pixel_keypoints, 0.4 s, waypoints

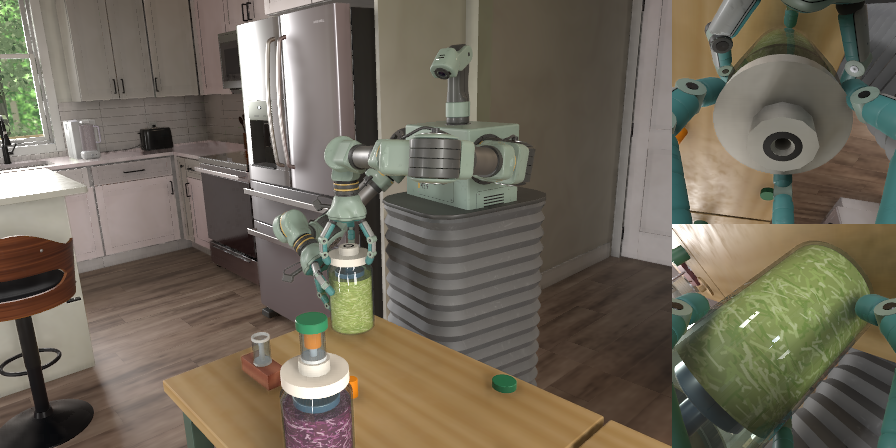R 17 169 1324, 59 69 -43, 44 17 88, 123, tips 0 -69 146, 58 34 147, -64 35 146. L 33 74 1280, 5 97 25, 12 -26 96, 94, tips 0 55 146, 48 -28 147, -46 -28 147. Base. Camera 597, -5 -97 -26

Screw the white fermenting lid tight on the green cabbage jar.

R479549501496599509516602493t500522502i466481498m538479499 L510466498515530493510548504t500465492i455527485m544526484
